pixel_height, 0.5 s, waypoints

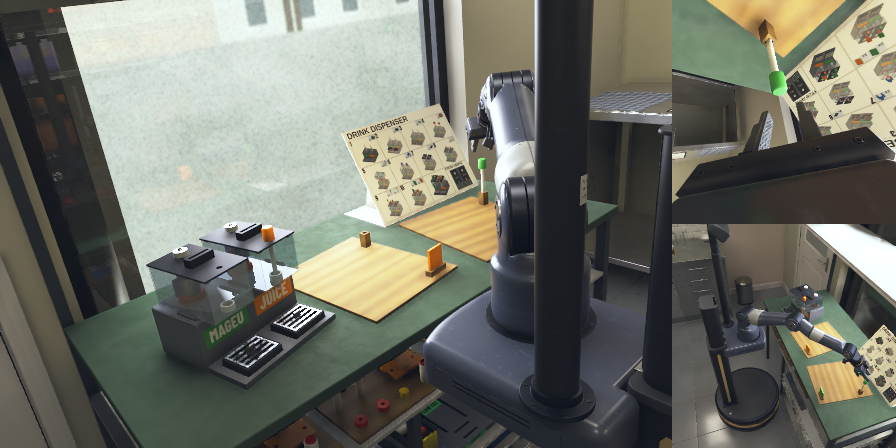R 374 431 1564, -2 75 67, -100 0 -2, 37. Base. Camera 620, -5 37 93, 99 13 0

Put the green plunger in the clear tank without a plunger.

R481161142 B500500500
